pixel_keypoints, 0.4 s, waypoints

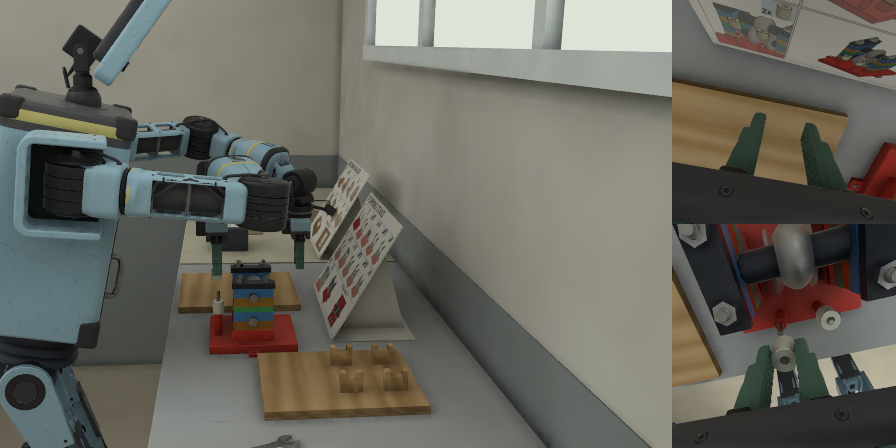R -265 99 1814, -2 98 20, 14 20 -97, 21. L -95 98 2094, -2 98 22, 14 22 -97, 35. Base. Camera 648, 3 -98 -22

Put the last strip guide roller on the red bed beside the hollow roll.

R382489502382565500382570505 L463487500 B500500500
